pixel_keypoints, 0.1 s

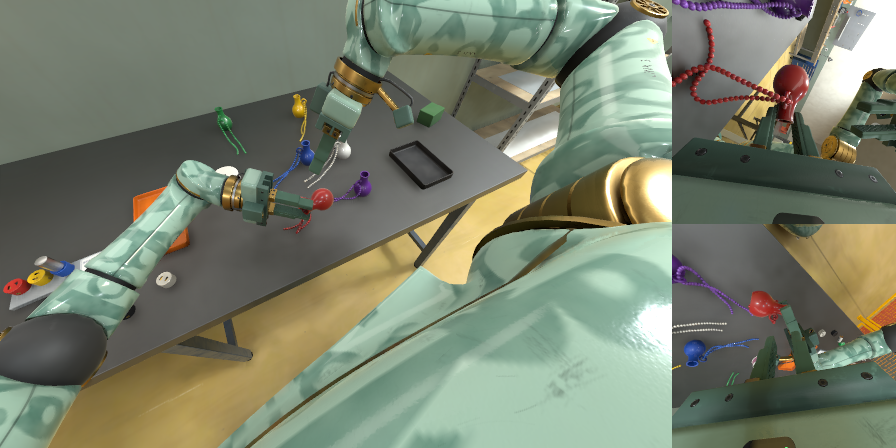R -31 -109 397, -43 65 63, -16 63 -76, 22. L -62 -29 461, 96 21 17, 27 -59 -76, 23. Camera 473, 0 -55 -83

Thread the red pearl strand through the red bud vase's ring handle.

R525299479493398484489413482 L411449471474465508471476465
